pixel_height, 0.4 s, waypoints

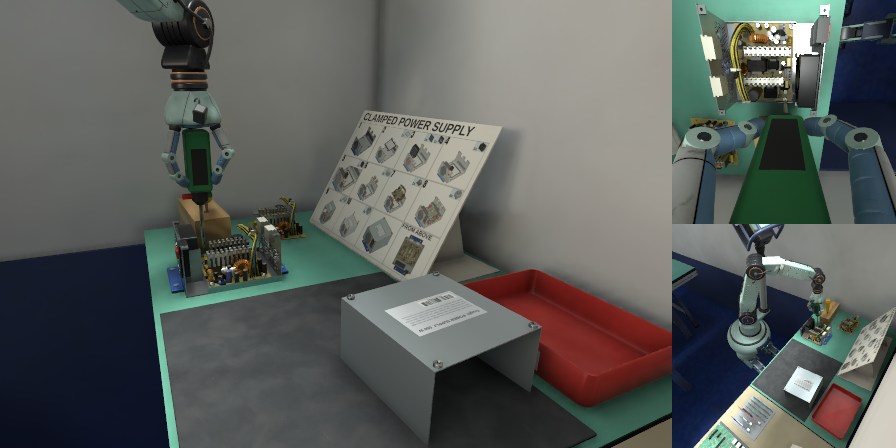R -245 169 773, 1 100 -1, -100 2 9, 40, tips 0 -29 146, 26 15 145, -23 13 145. Base. Camera 330, 0 31 95, 100 -1 0

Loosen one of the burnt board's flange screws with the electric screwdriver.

R198178158500500500485t501531485i465473475m528483483 B500500500
